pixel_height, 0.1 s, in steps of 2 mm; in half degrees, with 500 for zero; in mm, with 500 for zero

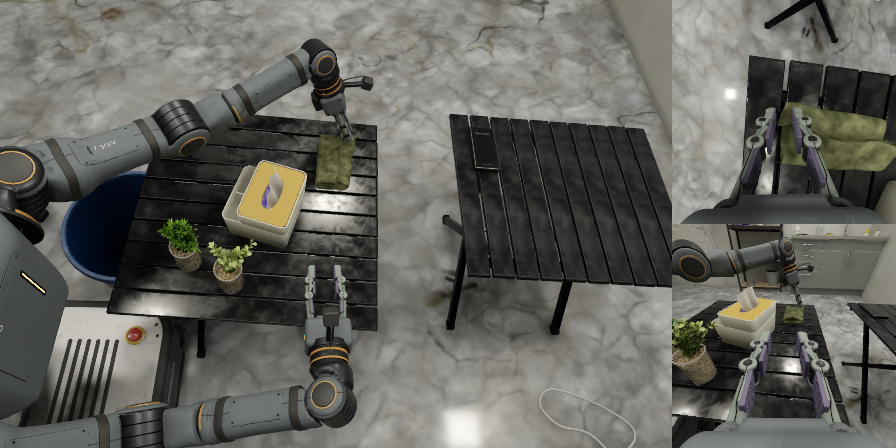R 49 824 350, -5 17 98, 100 0 5, 34. L 106 943 797, 37 93 -8, 8 -11 -99, 21. Camera 1470, 7 87 49, 100 -8 0

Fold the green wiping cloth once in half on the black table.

R324276323 L345131263500500500499
